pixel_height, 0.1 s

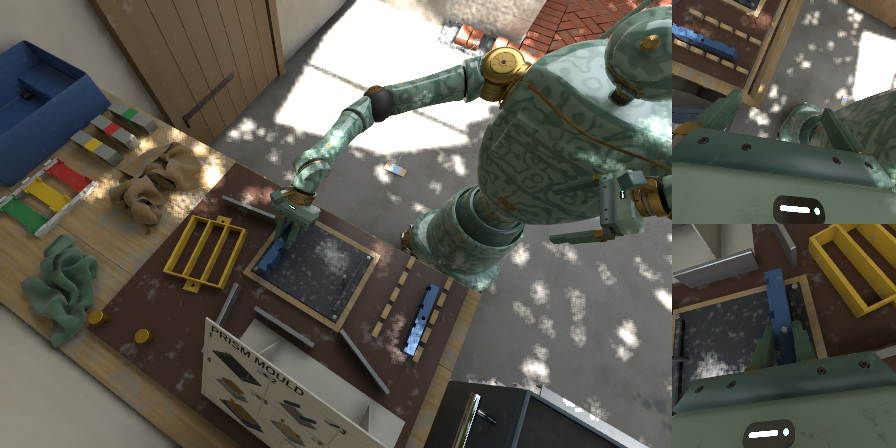R -117 745 296, -37 69 -62, -86 0 52, 24. L 477 551 286, -54 82 18, 33 1 94, 110. Base. Camera 815, 3 91 42, 100 -3 0

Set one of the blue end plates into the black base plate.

R282240068500499500476 L559213265500500500500 B500500500
